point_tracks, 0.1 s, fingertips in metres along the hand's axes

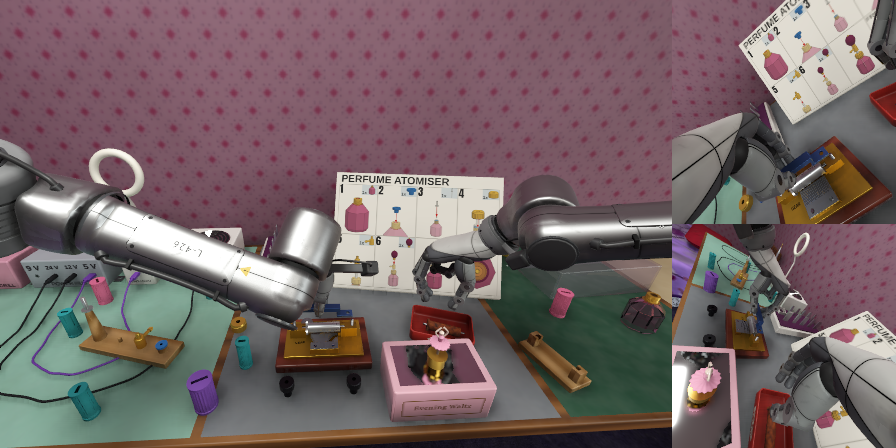R 193 136 563, -1 89 45, -79 -28 54, 31, tips 15 27 134, 26 74 135, 7 74 136, -11 43 71. L -32 154 579, -4 88 47, 4 47 -88, 9, tips 16 -37 134, 25 -62 136, 7 -61 135, -11 -46 60. Base. Camera 1300, 0 -90 -44
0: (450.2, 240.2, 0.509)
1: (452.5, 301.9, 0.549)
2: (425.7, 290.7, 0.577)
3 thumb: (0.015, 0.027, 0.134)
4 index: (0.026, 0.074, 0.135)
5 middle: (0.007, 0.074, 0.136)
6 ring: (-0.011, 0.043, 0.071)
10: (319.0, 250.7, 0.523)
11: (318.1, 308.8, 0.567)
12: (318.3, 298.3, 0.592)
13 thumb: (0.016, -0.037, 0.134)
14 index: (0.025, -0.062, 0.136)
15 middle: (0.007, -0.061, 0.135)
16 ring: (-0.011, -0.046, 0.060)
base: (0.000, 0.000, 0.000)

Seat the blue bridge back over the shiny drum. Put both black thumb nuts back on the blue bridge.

0: (449.6, 239.6, 0.509)
1: (452.3, 301.5, 0.549)
2: (425.4, 290.5, 0.577)
3 thumb: (0.014, 0.027, 0.134)
5 middle: (0.007, 0.075, 0.136)
10: (322.7, 253.8, 0.527)
11: (321.8, 309.6, 0.575)
12: (321.8, 302.2, 0.592)
13 thumb: (0.014, -0.059, 0.126)
14 index: (0.024, -0.052, 0.132)
15 middle: (0.006, -0.050, 0.130)
